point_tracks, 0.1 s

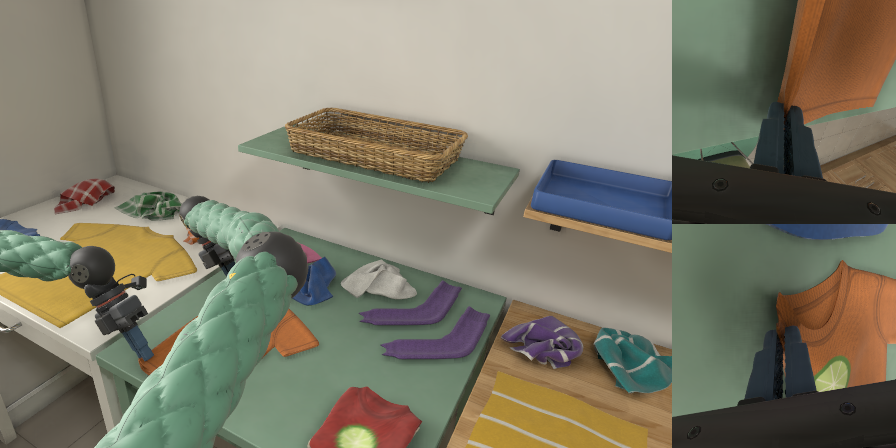R -245 155 1262, 47 87 13, 72 -30 -62, 5. L -396 270 1030, 47 87 14, 72 -29 -63, 3. Base. Camera 1558, 3 -89 -46
0: (214.8, 243.1, 1.246)
1: (235.6, 285.2, 1.269)
2: (241.5, 283.0, 1.254)
10: (113.4, 303.9, 1.014)
11: (146.8, 352.4, 1.023)
12: (141.4, 353.9, 1.037)
base: (0.000, 0.000, 0.000)

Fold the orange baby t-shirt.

0: (214.7, 242.8, 1.248)
1: (235.4, 284.9, 1.271)
2: (241.6, 282.6, 1.255)
10: (113.1, 303.9, 1.016)
11: (145.8, 352.6, 1.025)
12: (141.1, 353.9, 1.038)
